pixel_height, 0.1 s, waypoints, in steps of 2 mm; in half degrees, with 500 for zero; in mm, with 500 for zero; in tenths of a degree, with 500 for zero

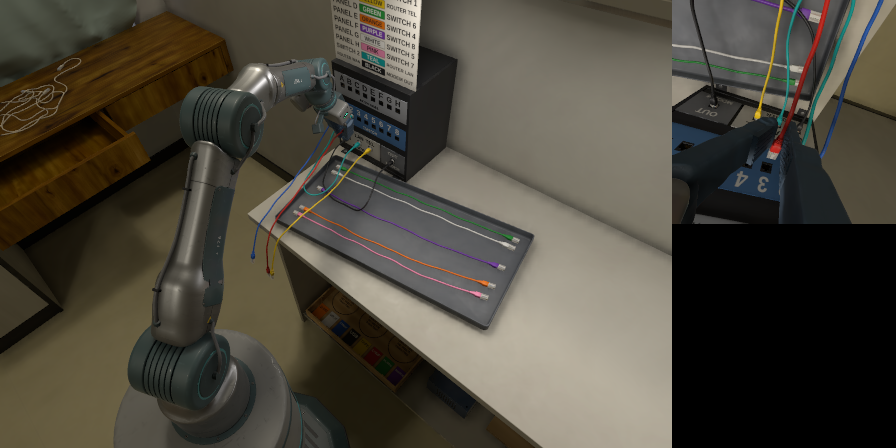R -51 782 982, 23 93 29, -75 -2 66, 10. Base. Camera 1681, -7 77 64, 100 9 0

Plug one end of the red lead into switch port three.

R347128449500500500490 B500500500
